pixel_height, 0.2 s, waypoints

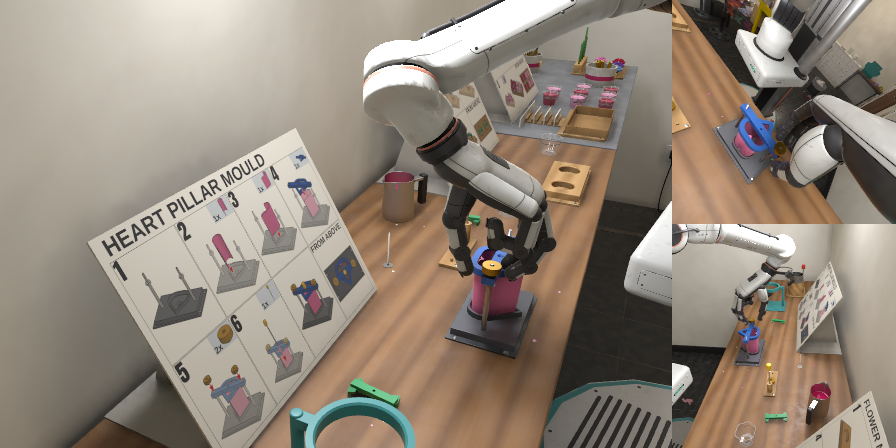R 213 426 708, 2 100 1, 100 -2 -3, 40, tips 20 35 177, 34 96 178, 9 96 177, -14 57 89, -31 56 81. Base. Camera 560, 0 46 89, 100 0 0

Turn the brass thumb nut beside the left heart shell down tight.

R489258138499500500496t501503500i500499500m500500501r500500505l501500503 B500500500
